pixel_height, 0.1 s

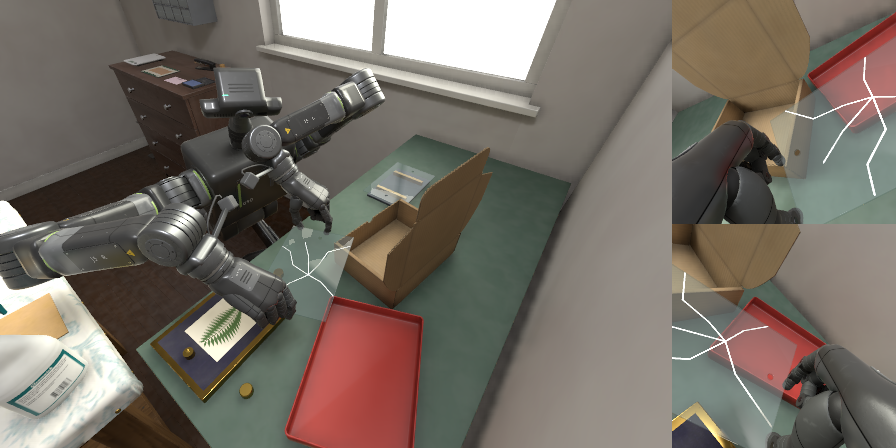R -123 497 304, 4 100 6, 95 -2 -31, 31, tips 10 15 124, 13 79 125, 6 43 73, -10 41 64, -21 39 59. L -60 499 520, 0 100 -7, -97 2 25, 31, tips 10 -15 124, 13 -80 125, 6 -43 72, -10 -41 64, -21 -40 58. Base. Camera 605, -1 68 73, 100 1 0

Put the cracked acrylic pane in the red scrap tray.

R272306109500499500505t505496500i502502500m500500500r500500499l500500500 L311228106499501500504t505503500i501498501m500500500r500500500l501500499 B500500500
